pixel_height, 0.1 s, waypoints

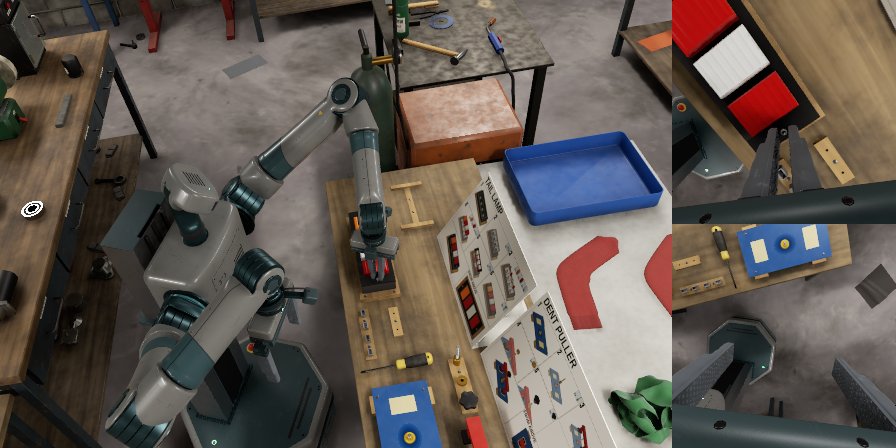R -227 1094 640, 0 100 0, -27 0 -96, 128. L -32 1451 1077, 0 100 0, 94 0 -35, 13. Base. Camera 1541, -8 75 66, 99 11 0

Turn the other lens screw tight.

R283346446 L377275082500502500499
